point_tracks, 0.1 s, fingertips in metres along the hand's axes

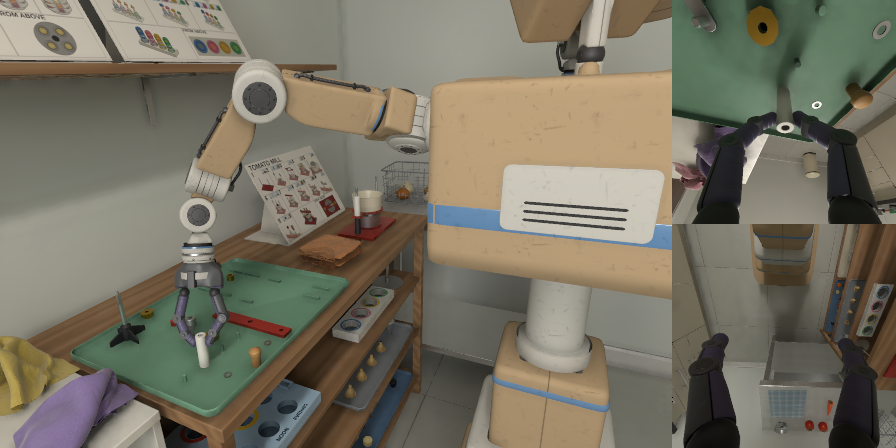R 511 -148 928, 5 94 32, -88 -11 46, 126, tips 0 -74 146, 0 74 147. L -258 219 801, 2 100 2, 99 -2 -10, 14, tips 0 16 146, 0 -14 147. Base. Camera 518, -5 -94 -33
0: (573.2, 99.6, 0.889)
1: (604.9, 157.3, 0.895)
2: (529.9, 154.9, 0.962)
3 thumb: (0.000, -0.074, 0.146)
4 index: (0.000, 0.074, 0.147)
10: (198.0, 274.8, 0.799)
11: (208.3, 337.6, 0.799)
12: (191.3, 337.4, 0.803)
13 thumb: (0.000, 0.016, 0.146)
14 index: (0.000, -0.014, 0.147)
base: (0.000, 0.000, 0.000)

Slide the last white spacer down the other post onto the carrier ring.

0: (573.2, 99.6, 0.889)
1: (604.8, 157.3, 0.895)
2: (529.8, 154.9, 0.962)
10: (197.9, 274.8, 0.799)
11: (204.7, 337.6, 0.800)
12: (194.7, 337.5, 0.802)
13 thumb: (0.000, 0.001, 0.139)
14 index: (0.000, 0.008, 0.136)
